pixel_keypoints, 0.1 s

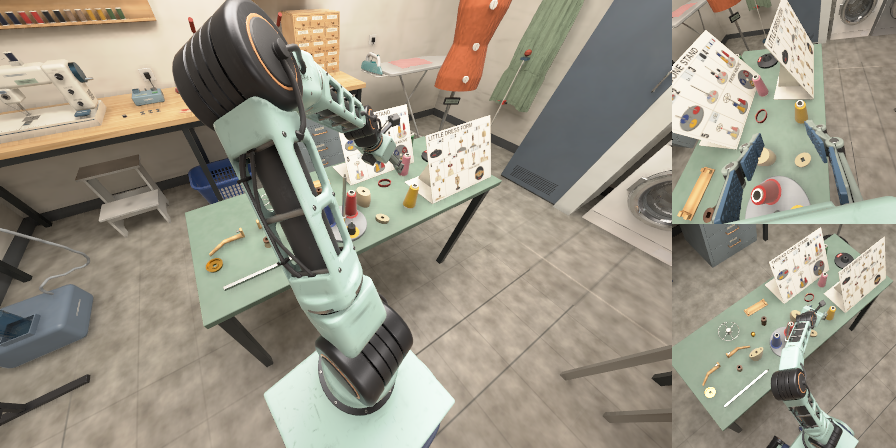R 182 -208 775, 46 11 88, 75 49 -45, 73. Base. Camera 705, 0 -67 -74

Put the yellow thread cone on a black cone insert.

R551395549551406540572422538 B500500500
